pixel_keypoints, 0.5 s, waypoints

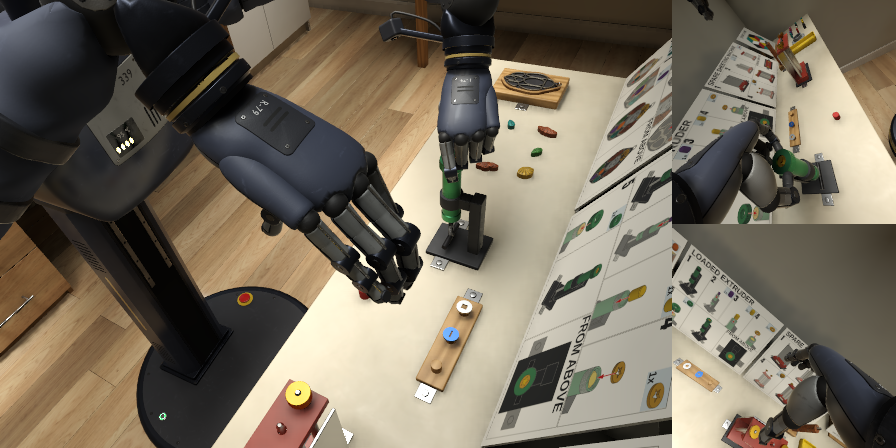R 0 14 397, 15 68 72, 88 24 -41, 96, tips 15 -12 123, 21 106 124, 4 106 125, -13 107 122, -28 104 102. L 168 -80 738, 16 68 72, 18 -74 65, 19, tips 18 -23 107, 17 -69 108, 7 -45 62, -10 -42 56, -22 -42 51. Camera 1489, -15 -68 -72

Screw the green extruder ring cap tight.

R470331500437499500570556500 L616309499622413485607420514t499491497i502511496m500500500r500500501l501500500
